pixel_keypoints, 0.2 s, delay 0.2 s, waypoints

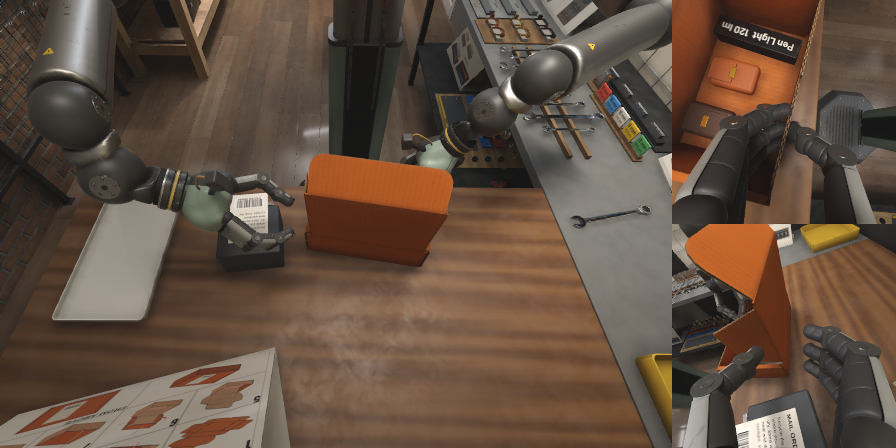R -89 -10 513, 87 23 44, -7 93 -35, 43, tips 0 -32 145, 23 30 147, 0 29 147, -23 30 147. L 135 -79 688, -54 46 71, -3 -85 52, 0, tips 0 10 144, 23 -1 144, 0 -4 145, -23 -8 146. Base. Camera 612, 2 -52 -86

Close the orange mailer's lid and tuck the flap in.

R371457503450459506444516503t500501500i500500501m500500500r500499500 L602395499559439500561450500t500474484i500509495m500516492r500518491 B500500500
